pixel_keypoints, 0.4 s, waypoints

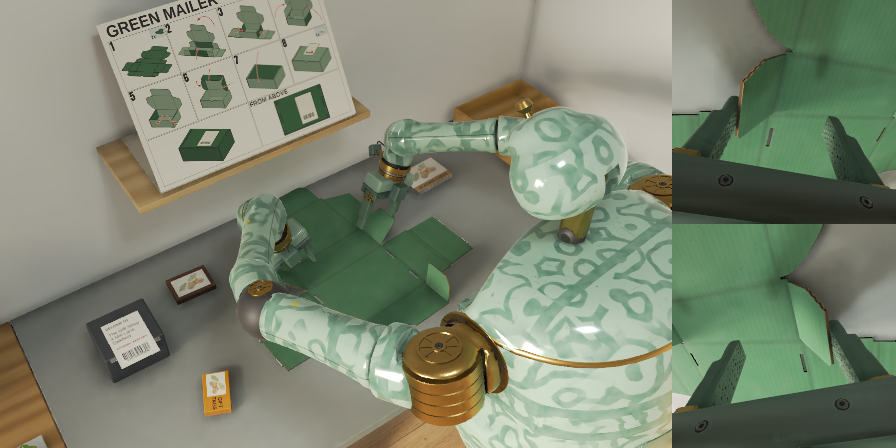R 89 -10 1663, -26 82 51, 74 -17 65, 76. L -83 96 1565, 27 53 80, 73 -65 18, 76. Base. Camera 1982, -2 -71 -70

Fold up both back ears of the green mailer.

R551419492521491492541488482 L445512497479535495457567501 B500500500
